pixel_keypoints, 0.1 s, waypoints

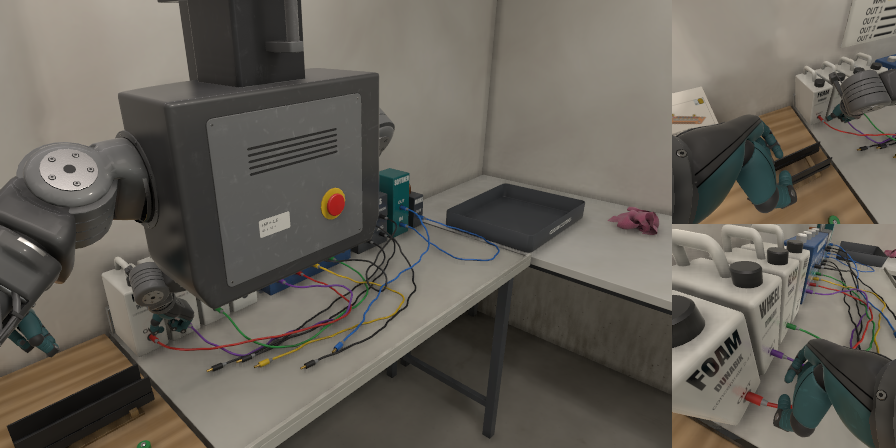R -423 267 1224, -43 79 44, 66 -6 75, 9, tips 15 30 106, 17 65 108, 7 44 67, -10 42 59. L -506 227 890, 46 76 47, 61 12 -79, 11, tips 17 -29 106, 17 -66 108, 7 -43 74, -10 -40 66. Base. Camera 789, -3 -92 -39

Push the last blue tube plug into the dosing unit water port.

R351601480334658481347651487t502499500i500501500m500500506r500499505 L170618499223688502220682497t500500500i500500500m500500499r500500500 B500500500
